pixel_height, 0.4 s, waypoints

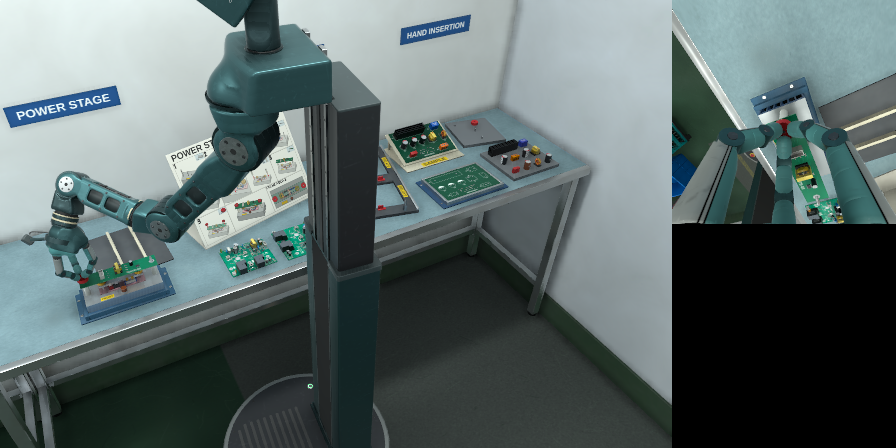R -669 1023 1084, -1 100 0, 42 0 91, 7, tips 0 -11 151, 12 7 152, -10 6 151. Base. Camera 1145, 0 62 78, 100 1 0

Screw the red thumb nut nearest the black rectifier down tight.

R079273118500606500503t500497502i499500500m497502502 B500500500
